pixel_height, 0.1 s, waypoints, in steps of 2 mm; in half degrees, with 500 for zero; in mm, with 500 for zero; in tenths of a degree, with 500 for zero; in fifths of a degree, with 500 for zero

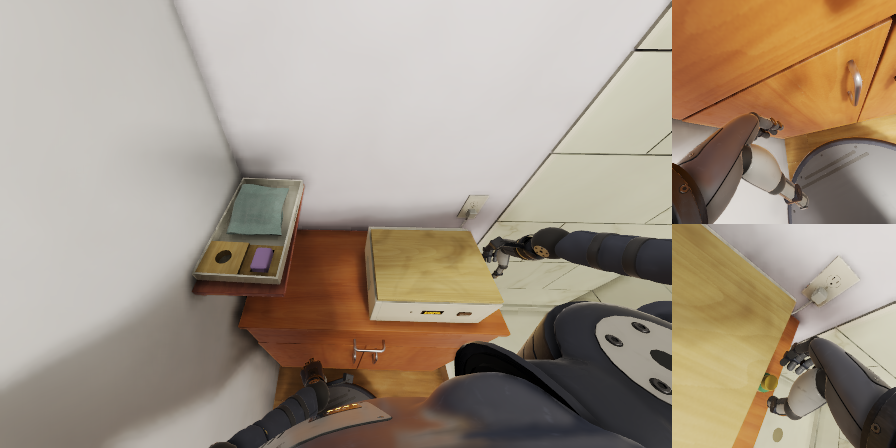R 492 627 367, 1 98 -20, 11 20 97, 50, tips 15 14 124, 21 79 125, 4 80 125, -13 80 121, -28 82 109. L -57 996 103, 8 97 -24, 31 -26 -91, 96, tips 15 12 123, 21 -106 124, 4 -106 125, -13 -107 122, -28 -104 102. Base. Head -19 49. Camera 1562, 0 75 66, 100 0 0

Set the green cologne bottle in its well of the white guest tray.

R486270455500499500501t500499500i500500500m500499500r500499500l500500501 L319381283500501499500i500500500m500500500r500500500 B500500500 E503500
